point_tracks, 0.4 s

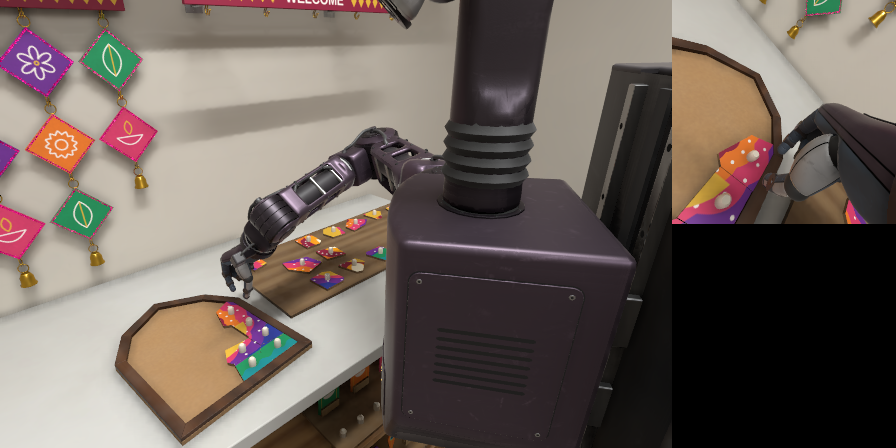R -190 129 780, -1 90 43, -80 -27 54, 14, tips 12 20 104, 13 58 106, 5 36 62, -9 34 55, -18 33 50. Base. Camera 1255, -3 -91 -40
0: (232.2, 234.2, 0.729)
1: (244.0, 291.9, 0.771)
2: (232.4, 285.7, 0.789)
3: (0.012, 0.020, 0.104)
4: (0.013, 0.058, 0.106)
5: (0.005, 0.036, 0.062)
6: (-0.009, 0.034, 0.055)
7: (-0.018, 0.033, 0.050)
base: (0.000, 0.000, 0.000)

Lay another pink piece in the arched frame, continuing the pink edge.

0: (235.0, 232.6, 0.727)
1: (246.8, 290.5, 0.769)
2: (235.0, 284.3, 0.788)
3: (0.013, 0.020, 0.105)
6: (-0.009, 0.034, 0.054)
7: (-0.017, 0.033, 0.050)
